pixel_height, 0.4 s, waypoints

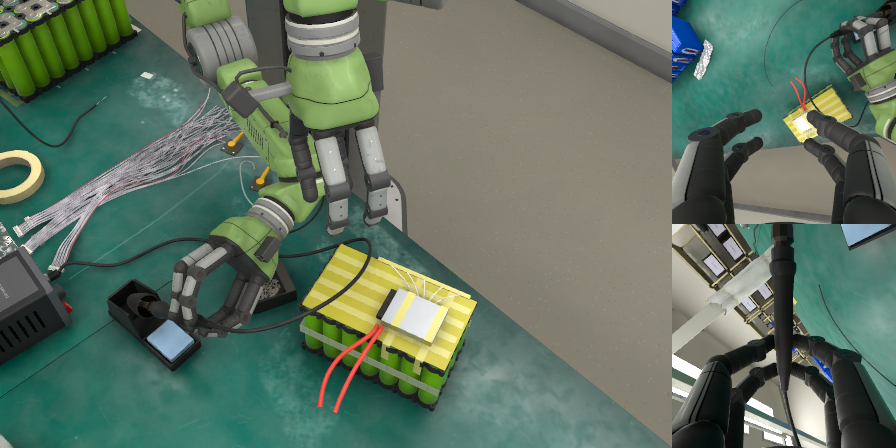R -173 726 425, -54 16 -82, 56 80 -21, 12, tips 18 -14 145, 18 14 145, -18 12 144, -18 -12 144. L 5 492 419, 9 95 -31, -35 32 88, 49, tips 19 33 147, 18 -33 146, -18 -33 146, -18 32 146. Camera 879, 0 78 62, 100 0 0

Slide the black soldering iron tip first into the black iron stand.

R178317131502502500488t500521490i500467481m500472485r500526486 L339199386t500499499i500500500m500500500r500500500
